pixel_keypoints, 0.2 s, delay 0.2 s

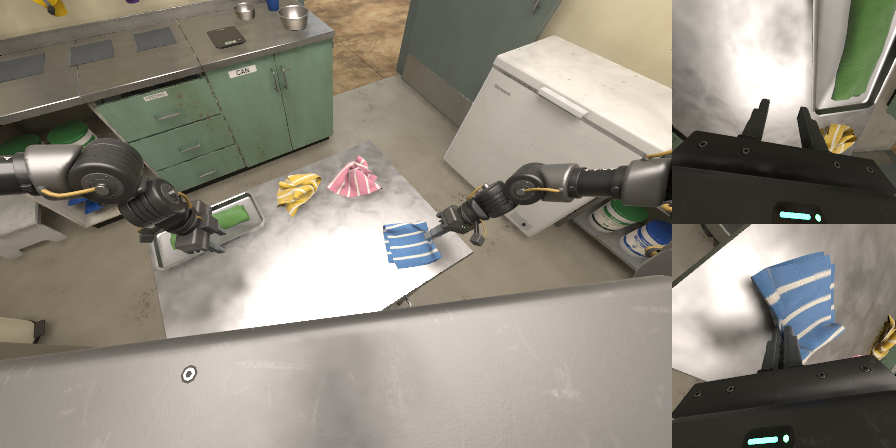R 294 38 742, -54 48 69, -83 -18 -52, 3. L -305 44 621, 16 40 90, -14 -90 42, 40. Base. Head -7 60. Camera 1534, 1 -50 -87

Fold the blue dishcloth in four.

R630491515597519513591517505 L351496500 B500500500
